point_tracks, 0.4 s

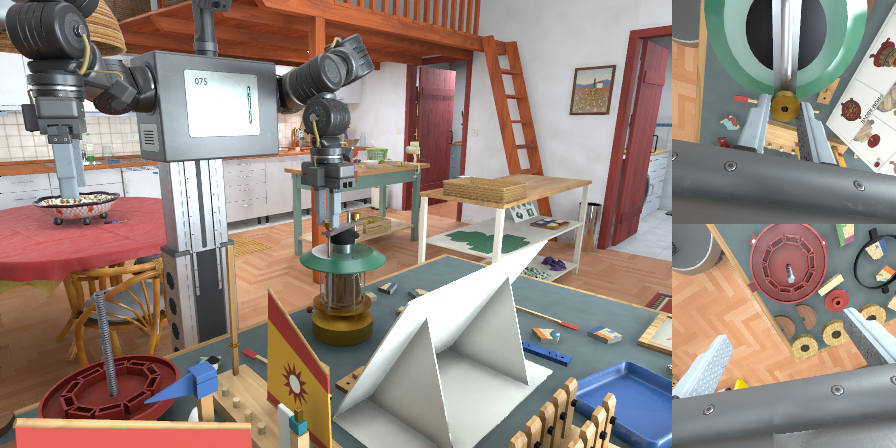R -387 -59 619, 0 97 24, 44 21 -87, 110. L -17 -7 879, 0 97 23, 73 16 -66, 27. Base. Camera 490, 0 -97 -24
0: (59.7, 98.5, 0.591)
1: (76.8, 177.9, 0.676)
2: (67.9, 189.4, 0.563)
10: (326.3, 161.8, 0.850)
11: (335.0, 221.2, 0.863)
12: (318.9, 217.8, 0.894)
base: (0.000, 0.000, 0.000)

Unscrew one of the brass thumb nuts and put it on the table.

0: (61.7, 97.9, 0.592)
1: (78.5, 177.4, 0.677)
2: (70.0, 188.6, 0.564)
10: (328.0, 161.1, 0.852)
11: (333.0, 218.4, 0.883)
12: (323.7, 218.9, 0.879)
